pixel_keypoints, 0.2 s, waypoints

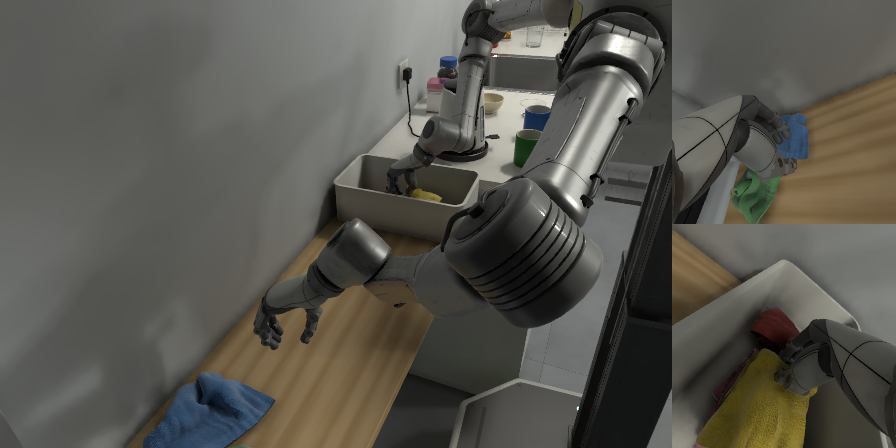R 195 -72 1512, 12 85 51, -89 -14 44, 2, tips 18 44 133, 25 62 135, 6 63 135, -11 59 131. L -78 192 906, -1 83 55, 99 8 -10, 32, tips 15 -27 134, 25 -75 135, 7 -75 135, -11 -75 131. Camera 818, -6 -84 -54

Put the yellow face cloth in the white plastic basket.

R563407501572463498558461504t497485502i500508501m500508501r500510500 L452583500467665500441660500t500500500i500500500m500500500r500501500
